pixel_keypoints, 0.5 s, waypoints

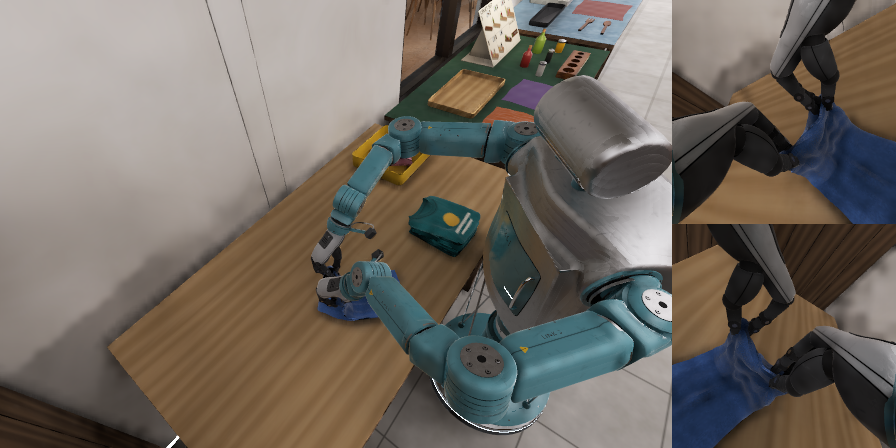R -13 136 965, 17 70 69, -85 46 -27, 0, tips 16 36 125, 24 52 126, 3 50 125. L 3 202 907, 14 58 80, 97 9 -24, 2, tips 15 -32 125, 18 -49 125, 4 -49 125. Base. Camera 1719, -7 -66 -75

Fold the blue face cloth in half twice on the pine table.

R489524497499566496495569499t501520493i496486494m501494497 L497580495506611496501610494t502482495i502512495m500505498
